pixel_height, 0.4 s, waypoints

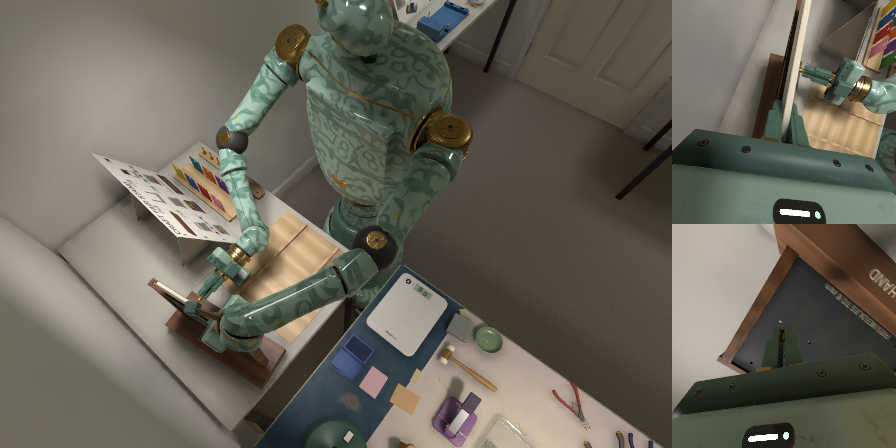R -367 1030 378, -63 16 -76, 58 74 -33, 5. L -278 881 258, -52 81 29, 50 1 87, 8. Base. Camera 1156, 0 87 50, 100 0 0

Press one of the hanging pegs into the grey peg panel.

R203293124500500500496 L215321263500500500492 B500500500
